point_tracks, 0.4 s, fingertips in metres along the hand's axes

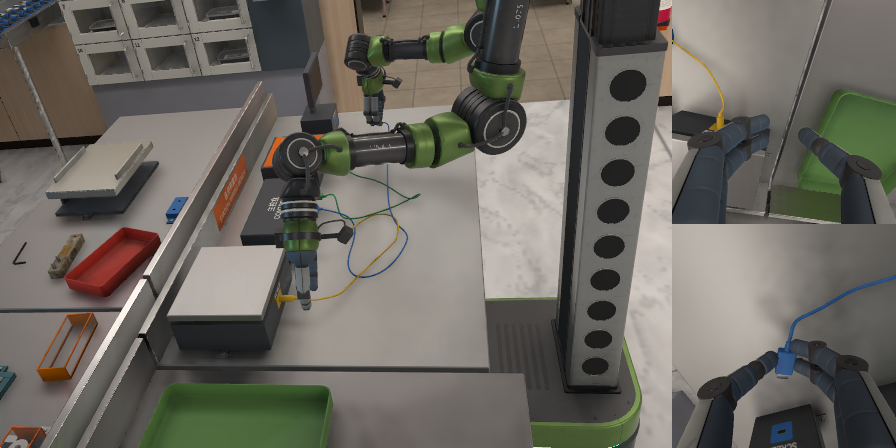R 120 -303 1855, 14 82 56, -37 57 -73, 12, tips 0 -14 145, 12 15 146, -12 16 147. L -51 118 1112, 5 83 56, 1 56 -83, 30, tips 0 24 145, 12 -23 146, -12 -23 147. Base. Camera 866, -14 -82 -56
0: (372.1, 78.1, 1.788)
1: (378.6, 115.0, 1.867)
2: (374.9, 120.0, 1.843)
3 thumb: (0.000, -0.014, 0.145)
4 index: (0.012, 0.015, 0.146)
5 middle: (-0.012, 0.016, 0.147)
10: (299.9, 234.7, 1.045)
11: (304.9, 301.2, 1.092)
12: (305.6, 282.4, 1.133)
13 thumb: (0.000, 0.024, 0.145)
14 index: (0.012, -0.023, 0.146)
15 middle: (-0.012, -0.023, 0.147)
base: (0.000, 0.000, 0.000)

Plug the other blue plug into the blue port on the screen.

0: (361.6, 75.5, 1.825)
1: (367.5, 113.3, 1.897)
2: (367.1, 116.2, 1.880)
3 thumb: (0.000, -0.005, 0.141)
4 index: (0.012, 0.008, 0.144)
5 middle: (-0.012, 0.008, 0.144)
13 thumb: (0.000, 0.025, 0.145)
